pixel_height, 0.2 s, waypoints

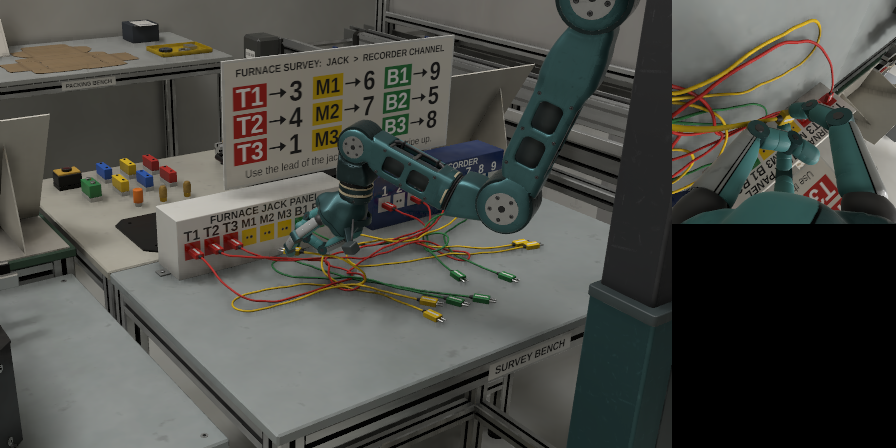R -52 652 1430, -67 72 17, -70 -70 17, 25, tips 0 29 106, 13 8 150, -16 9 151. Base. Camera 730, 1 39 92, 100 -3 0

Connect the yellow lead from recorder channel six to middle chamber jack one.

R282249075500521500485t500500499i486492492m515491491 B500500500
